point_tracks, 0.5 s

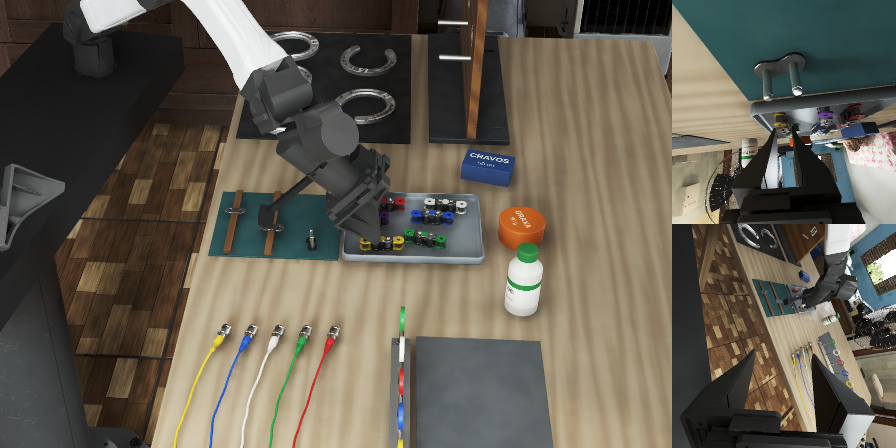R -362 -39 1379, 78 20 60, 63 -18 -76, 75. L 52 13 1581, 74 54 40, 4 -63 77, 20. Camera 1004, 0 -79 -61
0: (-55.1, 168.8, 1.308)
1: (24.8, 198.9, 1.415)
2: (57.8, 183.0, 1.343)
10: (308.2, 185.2, 1.533)
11: (372.1, 223.1, 1.597)
12: (371.8, 241.2, 1.566)

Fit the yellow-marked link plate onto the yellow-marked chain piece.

0: (-55.1, 168.9, 1.308)
1: (24.8, 198.9, 1.415)
2: (57.9, 183.0, 1.344)
10: (301.3, 154.4, 1.511)
11: (363.2, 194.5, 1.581)
12: (362.5, 214.9, 1.548)
